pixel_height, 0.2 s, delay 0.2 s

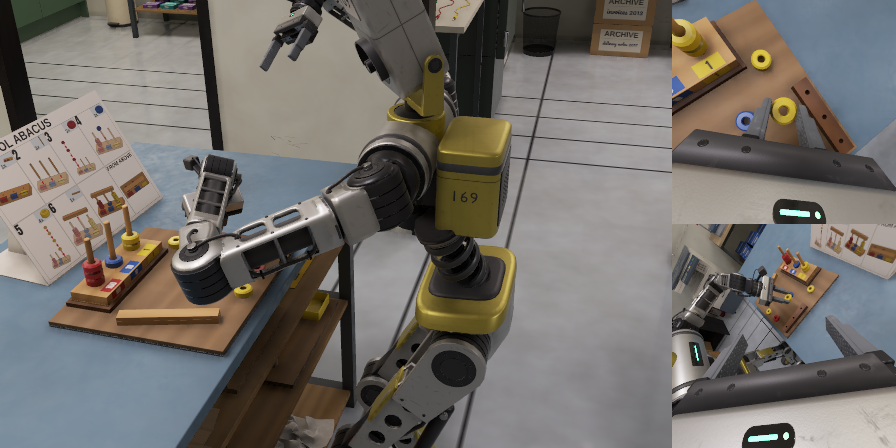R -141 528 1721, -43 58 -69, -59 40 70, 110. L -288 798 1450, -24 83 50, 90 0 44, 35. Base. Camera 885, -1 48 88, 100 3 0

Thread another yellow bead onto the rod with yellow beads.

R278059357 L178211127500467500490
